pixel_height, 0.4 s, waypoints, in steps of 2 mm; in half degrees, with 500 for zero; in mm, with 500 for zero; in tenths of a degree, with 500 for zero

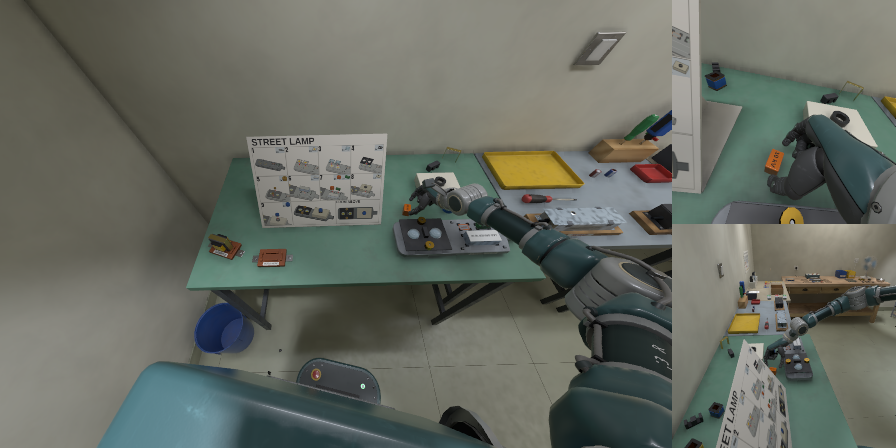R 267 613 508, -41 91 9, 22 0 98, 32, tips 15 14 124, 15 79 126, 6 44 74, -10 40 66, -21 39 60. Base. Camera 1511, 0 82 57, 100 0 0

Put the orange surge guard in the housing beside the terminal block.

R407207440501500500501t500500500i500500500m500500500r500500500l500500500 B500500500
